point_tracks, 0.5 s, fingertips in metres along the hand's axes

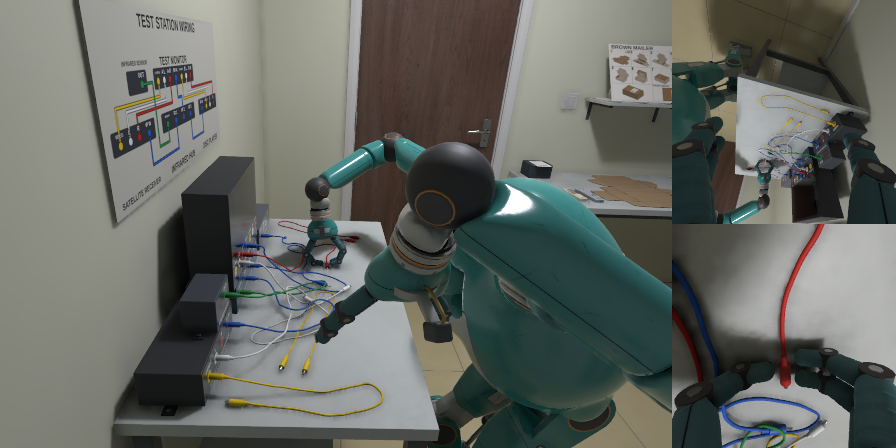R -28 127 1283, 12 97 21, 99 -12 1, 18, tips 0 -18 128, 12 18 131, -12 18 130. L 58 126 521, -15 67 73, -96 6 -26, 126, tips 0 75 145, 12 -74 147, -12 -74 147. Base. Camera 613, 4 -92 -38
0: (321.1, 226.6, 1.258)
1: (319.6, 265.8, 1.283)
2: (332.2, 264.3, 1.283)
3 thumb: (0.000, -0.018, 0.128)
4 index: (0.012, 0.018, 0.131)
5 middle: (-0.012, 0.018, 0.130)
10: (409.6, 267.2, 0.434)
11: (324.7, 332.6, 0.503)
12: (435.9, 318.4, 0.540)
13 thumb: (0.000, 0.075, 0.145)
14 index: (0.012, -0.074, 0.147)
15 middle: (-0.012, -0.074, 0.147)
base: (0.000, 0.000, 0.000)

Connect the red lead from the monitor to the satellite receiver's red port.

0: (321.5, 227.5, 1.261)
1: (321.3, 266.4, 1.285)
2: (331.5, 265.1, 1.286)
3 thumb: (0.000, -0.014, 0.130)
4 index: (0.012, 0.013, 0.131)
5 middle: (-0.012, 0.013, 0.130)
10: (409.1, 266.8, 0.435)
11: (324.4, 332.2, 0.503)
12: (435.5, 318.1, 0.541)
